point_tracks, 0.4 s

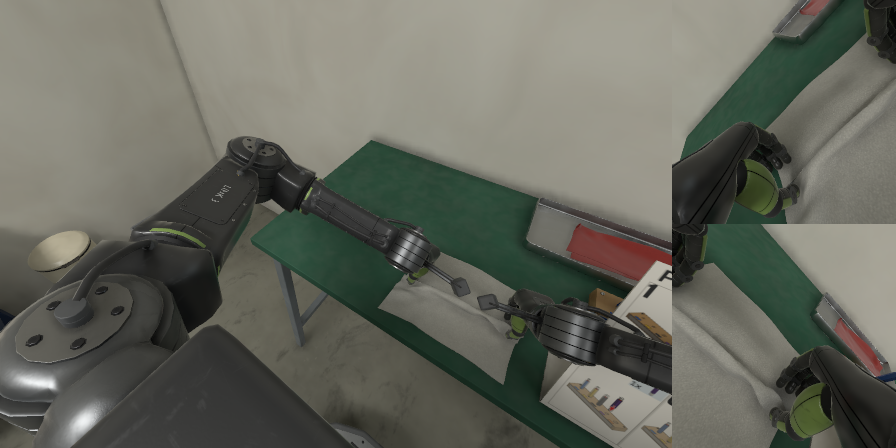R 369 213 580, 6 70 71, 47 -65 60, 25, tips 14 27 124, 21 67 126, 4 68 125, -13 68 121, -28 70 109. L 195 123 666, -4 65 76, -67 54 -50, 27, tips 15 -26 124, 21 -68 126, 4 -68 125, -13 -69 122, -27 -70 109. Base. Camera 583, 0 -69 -73
0: (535.9, 294.7, 0.495)
1: (509.0, 333.6, 0.566)
2: (510.8, 315.0, 0.593)
3: (0.014, 0.027, 0.124)
4: (0.021, 0.067, 0.126)
5: (0.004, 0.068, 0.125)
6: (-0.013, 0.068, 0.121)
7: (-0.028, 0.070, 0.109)
10: (430.9, 244.6, 0.575)
11: (410.4, 280.0, 0.654)
12: (420.6, 267.7, 0.678)
13: (0.015, -0.026, 0.124)
14: (0.021, -0.068, 0.126)
15: (0.004, -0.068, 0.125)
16: (-0.013, -0.069, 0.122)
17: (-0.027, -0.070, 0.109)
base: (0.000, 0.000, 0.000)

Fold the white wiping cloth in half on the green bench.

0: (536.4, 295.8, 0.495)
1: (509.0, 338.3, 0.561)
2: (511.5, 312.9, 0.598)
3: (0.016, 0.016, 0.124)
4: (0.021, 0.074, 0.126)
5: (0.004, 0.075, 0.125)
6: (-0.013, 0.075, 0.121)
7: (-0.028, 0.077, 0.109)
10: (429.3, 246.6, 0.576)
11: (409.7, 281.1, 0.657)
12: (420.2, 268.5, 0.679)
13: (0.015, -0.025, 0.125)
14: (0.021, -0.067, 0.126)
16: (-0.013, -0.069, 0.121)
17: (-0.027, -0.071, 0.109)
